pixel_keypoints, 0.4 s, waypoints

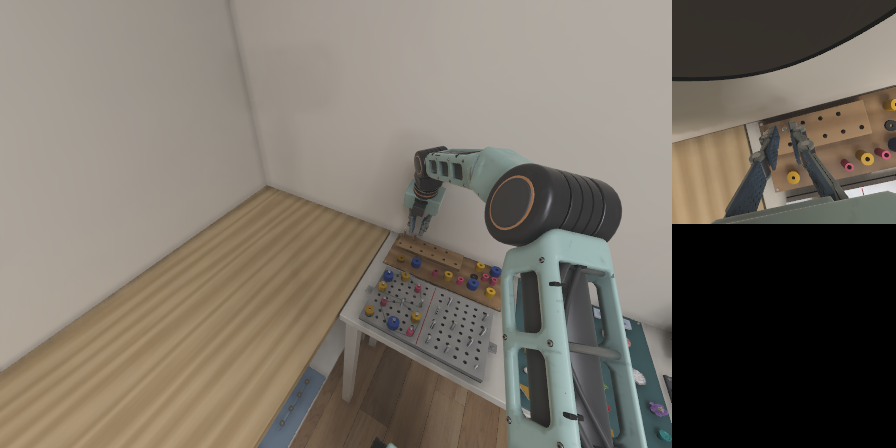R 264 12 846, 13 57 81, 86 34 -37, 20. Base. Camera 646, 0 -75 -66

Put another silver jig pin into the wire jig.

R583480523573510520584516521 B500500500
